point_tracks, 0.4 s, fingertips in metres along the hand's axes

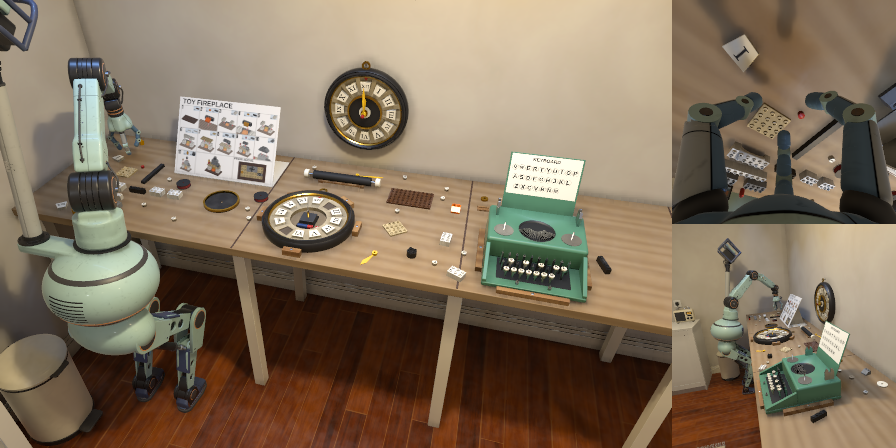R -842 -310 2096, 5 77 64, 98 7 -16, 56, tips 0 -36 146, 31 18 146, -31 18 146. Base. Camera 1858, -2 -80 -60
0: (117.8, 119.9, 2.020)
1: (118.5, 146.0, 2.102)
2: (135.8, 146.9, 2.090)
3 thumb: (0.000, -0.036, 0.146)
4 index: (0.031, 0.018, 0.146)
5 middle: (-0.031, 0.018, 0.146)
base: (0.000, 0.000, 0.000)

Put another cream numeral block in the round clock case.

0: (107.3, 118.9, 2.062)
1: (108.0, 144.7, 2.143)
2: (125.5, 145.1, 2.134)
3 thumb: (0.000, -0.037, 0.146)
5 middle: (-0.032, 0.018, 0.146)
